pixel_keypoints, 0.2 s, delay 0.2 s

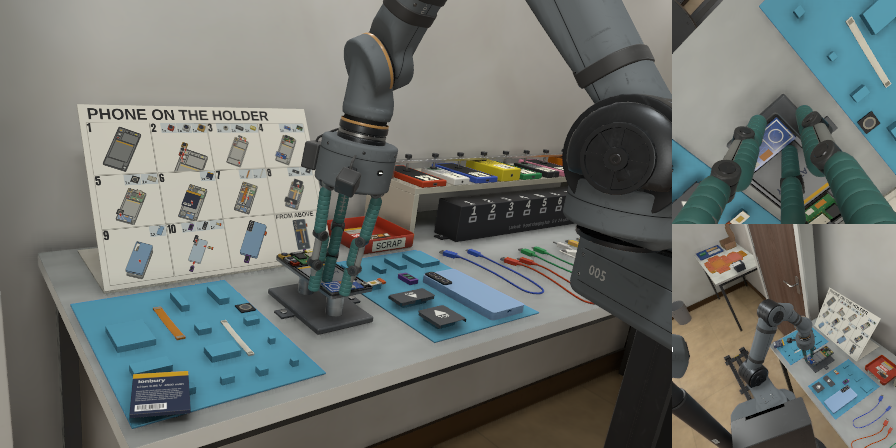R -8 77 805, -21 94 28, -80 0 -60, 34. Base. Camera 390, 10 -95 -30

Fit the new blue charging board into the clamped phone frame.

R511460509509581502481585506 B500500500
